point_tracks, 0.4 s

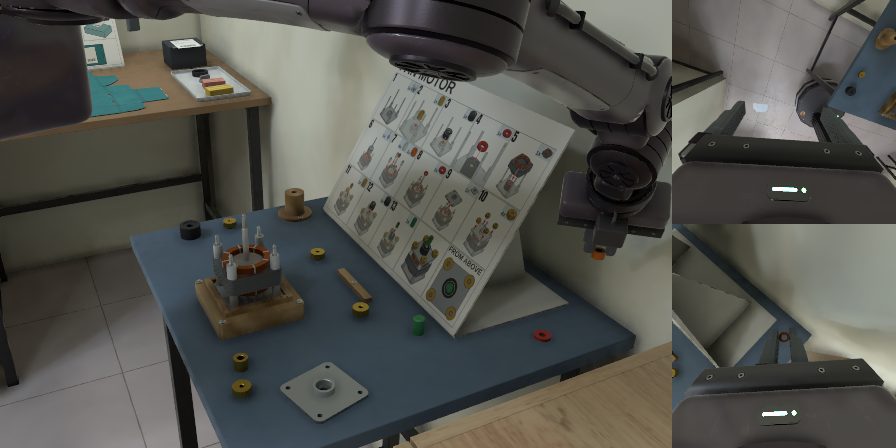R 327 24 856, 19 48 86, 95 14 -28, 15. L -387 -363 1224, 0 89 45, 66 34 -67, 110. Base. Camera 546, 0 -89 -46
0: (615.3, 192.2, 0.753)
1: (585.0, 240.3, 0.861)
2: (614.5, 244.4, 0.851)
10: (106.2, -55.1, 1.169)
11: (133.2, 23.2, 1.180)
12: (100.5, 12.6, 1.267)
base: (0.000, 0.000, 0.000)

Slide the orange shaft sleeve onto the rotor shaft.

0: (626.1, 138.3, 0.711)
1: (581.6, 196.5, 0.818)
2: (599.0, 196.8, 0.817)
10: (106.2, -54.9, 1.170)
11: (133.2, 23.4, 1.181)
12: (100.5, 12.8, 1.268)
